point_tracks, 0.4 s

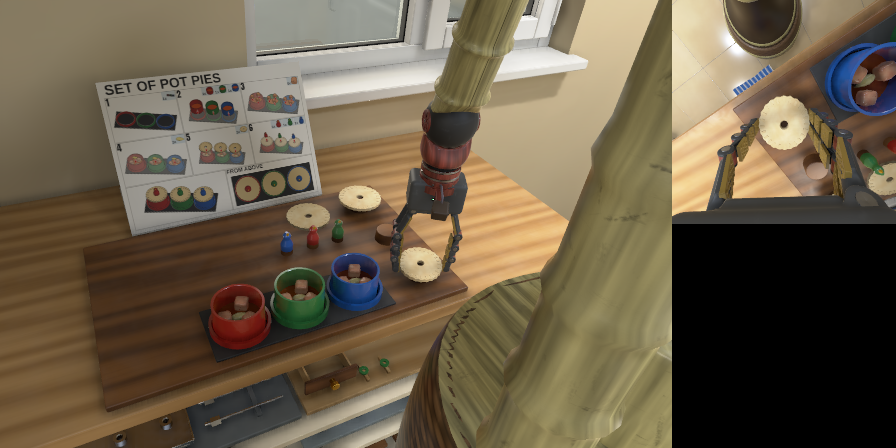R 157 65 934, -6 80 60, -100 -9 2, 79. Base. Camera 651, 6 -80 -59
0: (431.8, 204.8, 0.862)
1: (447.5, 260.9, 0.933)
2: (393.7, 256.0, 0.935)
base: (0.000, 0.000, 0.000)

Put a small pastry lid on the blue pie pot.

0: (427.2, 179.1, 0.823)
1: (443.7, 239.6, 0.893)
2: (388.0, 234.6, 0.895)
